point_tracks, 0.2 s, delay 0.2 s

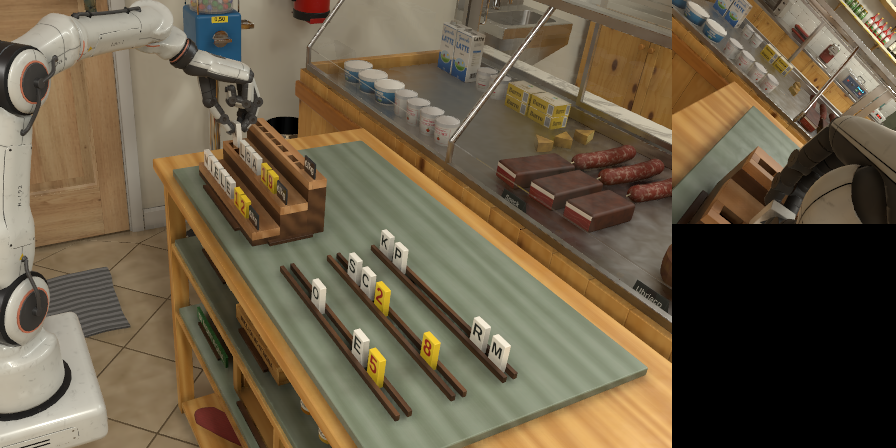R -224 -225 1585, 15 86 49, 87 -36 35, 7, tips 21 51 176, 33 79 178, 8 79 177, -14 60 80, -31 59 72. Base. Camera 784, 6 -86 -51
0: (222.7, 71.1, 1.526)
1: (229.6, 124.5, 1.581)
2: (240.5, 120.8, 1.590)
3: (0.021, 0.051, 0.176)
4: (0.033, 0.079, 0.178)
5: (0.008, 0.079, 0.177)
6: (-0.014, 0.060, 0.080)
7: (-0.031, 0.059, 0.072)
base: (0.000, 0.000, 0.000)

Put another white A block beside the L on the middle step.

0: (222.6, 72.9, 1.528)
1: (230.9, 125.7, 1.583)
2: (239.1, 122.9, 1.590)
3: (0.023, 0.069, 0.170)
4: (0.032, 0.071, 0.175)
5: (0.008, 0.072, 0.174)
6: (-0.014, 0.061, 0.079)
